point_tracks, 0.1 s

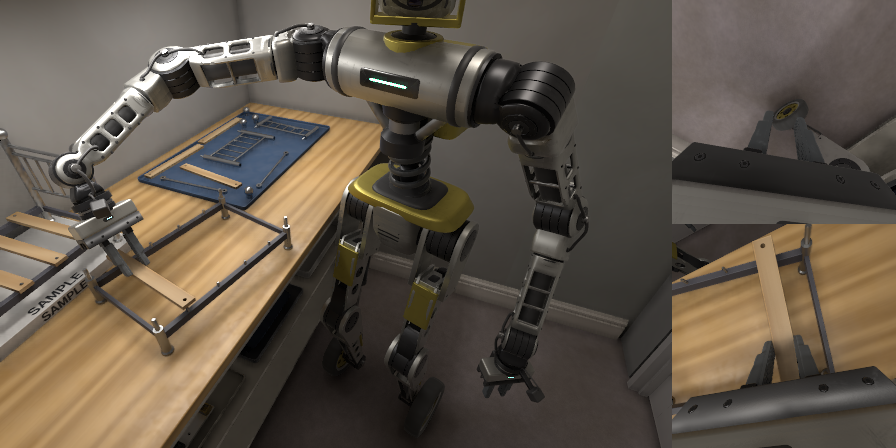R -405 82 764, 37 86 35, -56 51 -66, 28. L 399 421 955, 0 79 61, -99 7 -9, 30. Base. Camera 1430, 0 -79 -62
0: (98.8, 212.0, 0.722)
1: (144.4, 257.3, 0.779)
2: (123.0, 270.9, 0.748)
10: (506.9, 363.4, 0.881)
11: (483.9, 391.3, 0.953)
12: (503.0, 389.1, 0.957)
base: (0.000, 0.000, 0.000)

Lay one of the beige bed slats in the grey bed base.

0: (99.3, 212.9, 0.724)
1: (139.1, 261.7, 0.772)
2: (130.2, 267.4, 0.759)
